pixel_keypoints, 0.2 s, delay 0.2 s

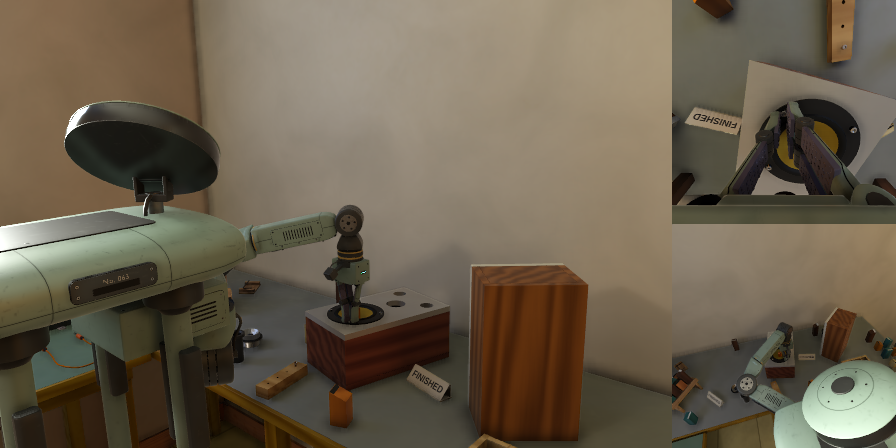R 40 231 1440, 3 98 21, -71 -13 69, 7. Base. Camera 701, -3 -98 -21

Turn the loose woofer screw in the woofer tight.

R514566500520637498510631503 B500500500
